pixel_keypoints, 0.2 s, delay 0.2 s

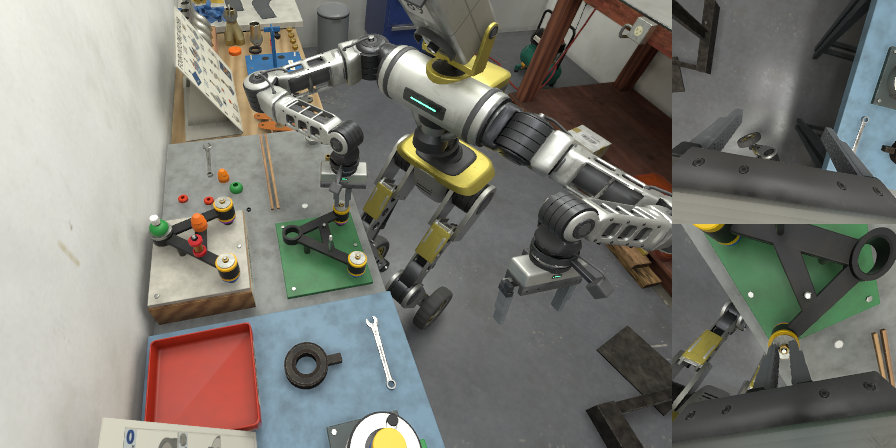R 15 -58 999, -3 63 78, -100 -3 -2, 15. L 353 156 697, 3 80 59, -97 16 -17, 110. Base. Camera 836, 3 -63 -78

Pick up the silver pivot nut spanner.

R507411492514463493496461493 B500500500
